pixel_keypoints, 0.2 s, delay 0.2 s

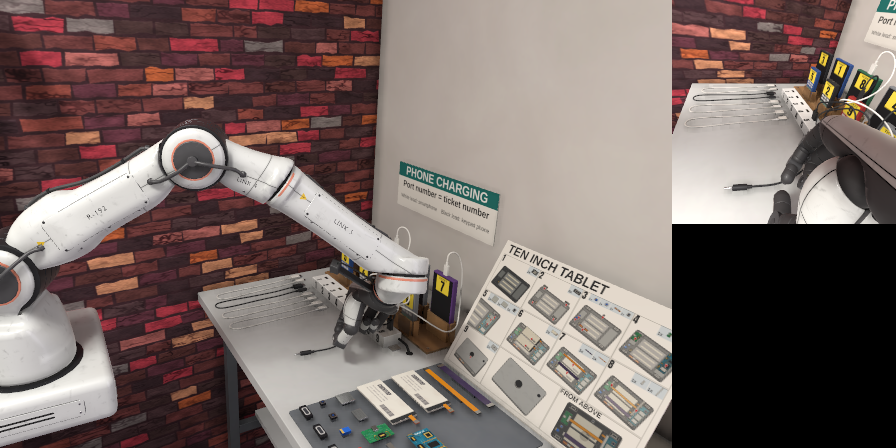R 2 251 1167, -44 83 33, 11 -32 94, 1, tips 25 50 155, 25 83 157, 9 61 106, -14 57 94, -30 56 85. Base. Camera 662, 3 -95 -32

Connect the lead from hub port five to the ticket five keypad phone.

R506612525483685509482674514t500497500i500503500m500500500l500500500 B500500500
